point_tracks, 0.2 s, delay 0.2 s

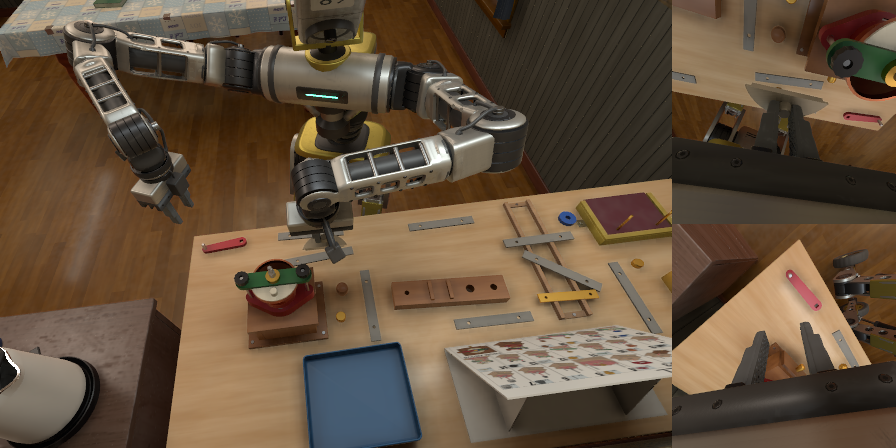R -334 -30 778, 4 57 82, 30 -79 54, 36. L -25 24 713, 3 38 92, -99 11 -1, 12. Base. Camera 827, -4 -57 -82
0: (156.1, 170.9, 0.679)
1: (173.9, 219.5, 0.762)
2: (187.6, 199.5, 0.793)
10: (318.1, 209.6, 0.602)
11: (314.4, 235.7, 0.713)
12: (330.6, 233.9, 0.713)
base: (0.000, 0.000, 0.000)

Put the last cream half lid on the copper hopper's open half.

0: (156.0, 171.0, 0.679)
1: (173.9, 219.5, 0.762)
2: (187.6, 199.4, 0.793)
10: (262.2, 217.0, 0.571)
11: (270.1, 243.3, 0.681)
12: (280.8, 242.0, 0.681)
